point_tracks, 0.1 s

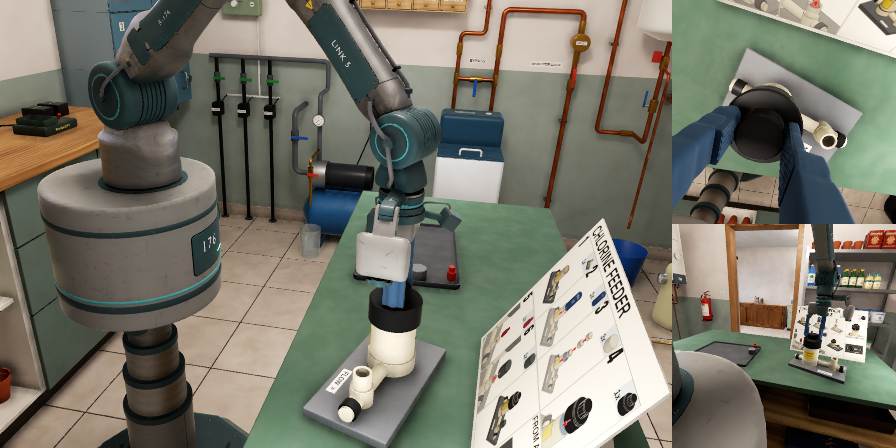R 88 111 829, -2 92 40, -31 37 -88, 45. Camera 1386, 3 -92 -40
0: (398.4, 223.5, 0.781)
1: (397.6, 285.7, 0.857)
2: (388.5, 306.7, 0.801)

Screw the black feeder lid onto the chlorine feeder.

0: (398.5, 224.5, 0.782)
1: (398.4, 284.7, 0.863)
2: (387.7, 309.6, 0.796)
